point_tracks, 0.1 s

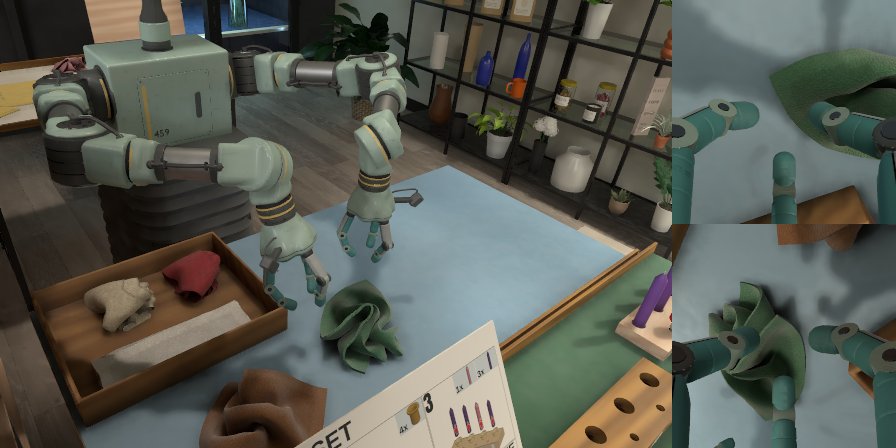R -49 121 872, 27 88 39, -72 -8 69, 40, tips 0 -28 147, 24 14 147, -24 14 147. L 62 52 1056, -6 84 54, 63 45 -63, 40, tips 0 28 147, 25 -14 146, -24 -14 147. Base. Camera 712, 6 -84 -54
0: (284.1, 232.4, 0.825)
1: (318.6, 297.5, 0.852)
2: (294.3, 291.3, 0.893)
3: (0.000, -0.028, 0.147)
4: (0.024, 0.014, 0.147)
5: (-0.024, 0.014, 0.147)
10: (371.0, 197.5, 0.991)
11: (375.2, 255.4, 1.037)
12: (355.5, 241.2, 1.075)
13: (0.000, 0.028, 0.147)
14: (0.025, -0.014, 0.146)
15: (-0.024, -0.014, 0.147)
base: (0.000, 0.000, 0.000)

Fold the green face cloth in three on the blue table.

0: (283.9, 234.7, 0.826)
1: (321.4, 296.8, 0.858)
2: (293.2, 294.5, 0.891)
3: (0.000, -0.028, 0.146)
4: (0.025, 0.014, 0.147)
10: (369.8, 199.1, 0.994)
11: (374.0, 256.8, 1.040)
12: (354.9, 242.4, 1.079)
